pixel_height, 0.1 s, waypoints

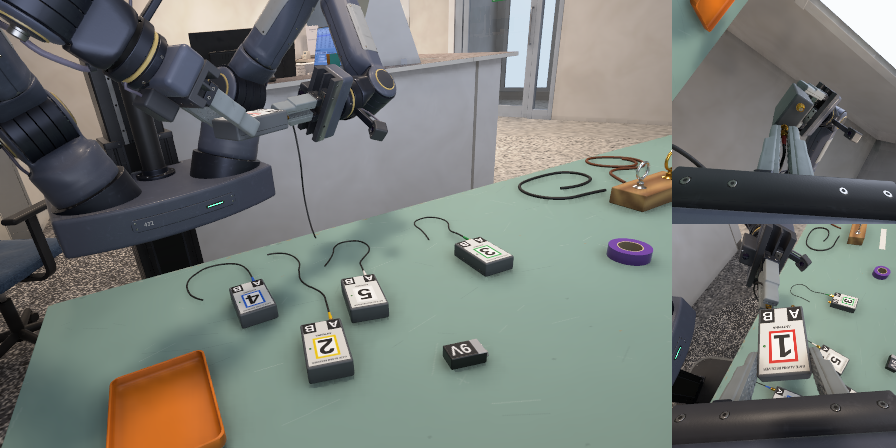R -140 84 540, 49 66 56, 75 0 -66, 54. L -90 90 622, -66 0 -75, 38 -86 -33, 7. Camera 362, -4 40 92, 100 9 0

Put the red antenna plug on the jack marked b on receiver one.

R232122279500500501490 L280114272500500500493
